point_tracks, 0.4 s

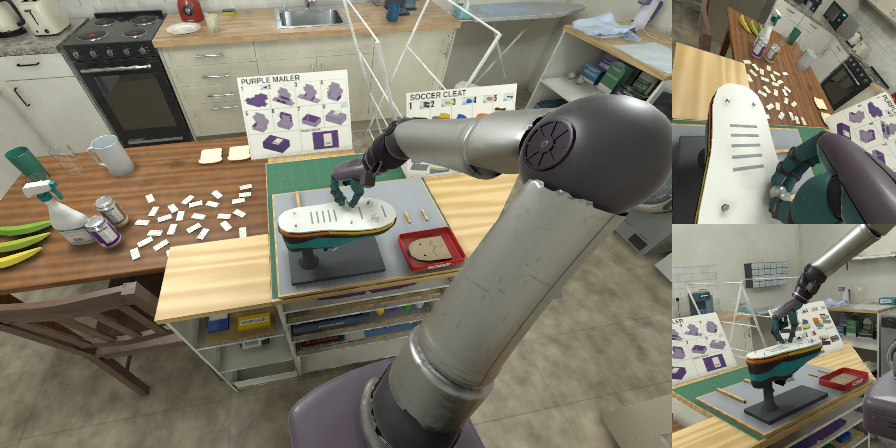R 27 -57 763, 1 66 75, -87 -37 33, 10, tips 14 33 124, 23 58 125, 6 59 125, -10 43 56, -22 41 51. Base. Camera 770, 0 -65 -76
0: (347.0, 161.3, 0.672)
1: (351.3, 202.3, 0.758)
2: (340.6, 198.2, 0.768)
3: (0.014, 0.033, 0.124)
4: (0.023, 0.058, 0.125)
5: (0.006, 0.059, 0.125)
6: (-0.010, 0.043, 0.056)
7: (-0.022, 0.041, 0.051)
base: (0.000, 0.000, 0.000)

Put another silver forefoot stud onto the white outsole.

0: (346.3, 162.0, 0.672)
1: (346.8, 203.5, 0.756)
2: (343.9, 198.2, 0.769)
3: (0.015, 0.044, 0.121)
4: (0.023, 0.056, 0.124)
5: (0.006, 0.053, 0.122)
6: (-0.010, 0.043, 0.055)
7: (-0.021, 0.041, 0.051)
